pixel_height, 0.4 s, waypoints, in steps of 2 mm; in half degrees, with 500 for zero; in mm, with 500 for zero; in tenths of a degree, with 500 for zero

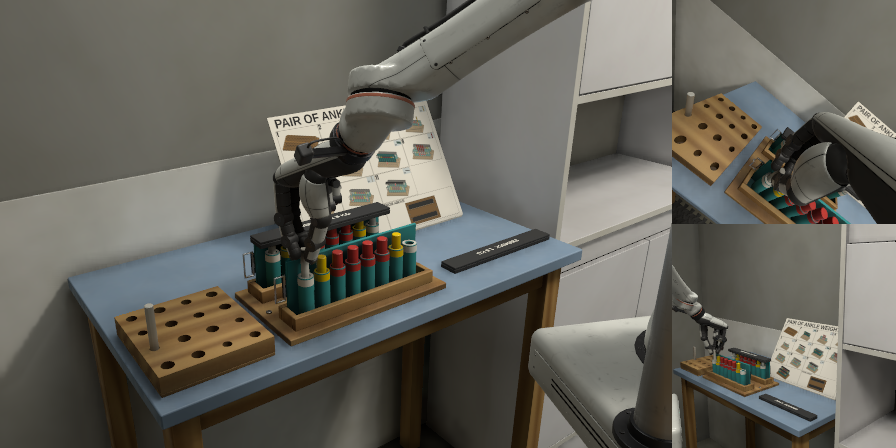R -54 416 917, -3 100 4, -64 -4 77, 3, tips 22 53 176, 34 76 178, 9 78 178, -14 60 79, -31 60 72. Base. Camera 1357, -1 38 93, 100 1 0

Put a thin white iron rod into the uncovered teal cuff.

R278247475499500500515t500494500i500509500m500508499r500499505l500498504 B500500500
